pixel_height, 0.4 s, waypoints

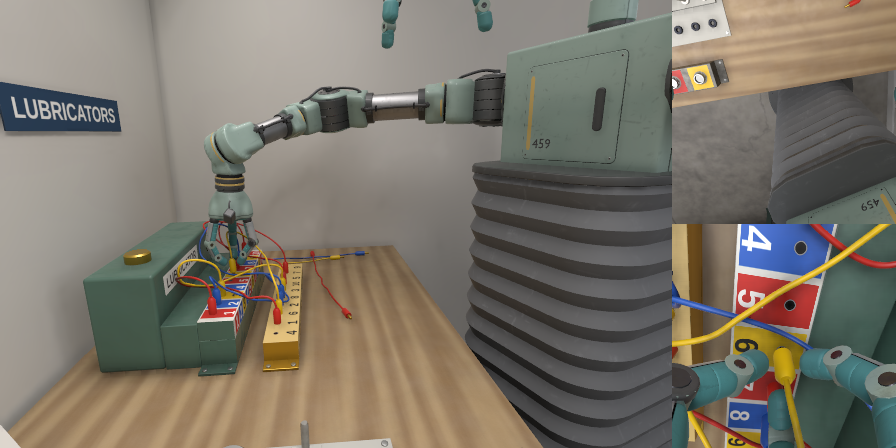R -234 260 802, -7 100 3, -96 -7 29, 23, tips 0 -20 147, 18 10 146, -17 8 146. L 115 -134 556, 0 100 0, -40 0 91, 142, tips 0 82 147, 71 -41 147, -71 -41 147. Base. Camera 384, -1 23 97, 100 3 0

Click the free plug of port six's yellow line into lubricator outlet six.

R231254129497499492501t500500500i500500500m500504500 L420024519500500500500 B500500500
